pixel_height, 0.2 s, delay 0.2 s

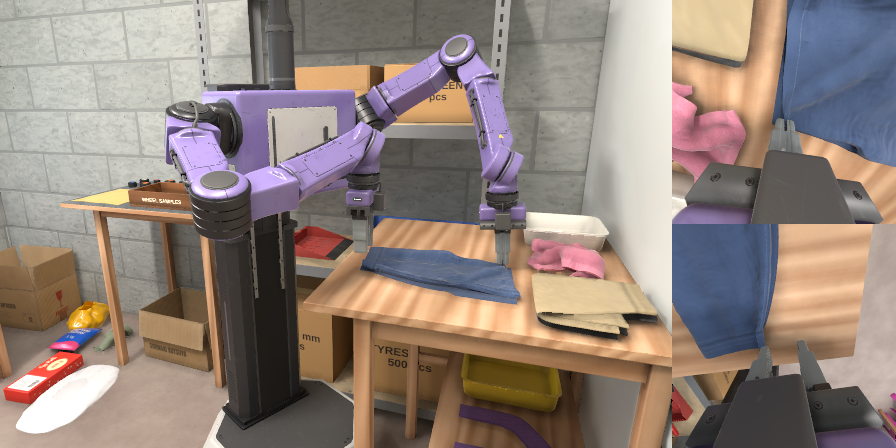R 54 311 930, 0 100 0, -30 0 -96, 38. L 373 365 979, 8 100 -3, -95 9 29, 2. Base. Camera 393, 0 28 96, 100 1 0

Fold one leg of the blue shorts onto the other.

R362242083 L501259026500500500498
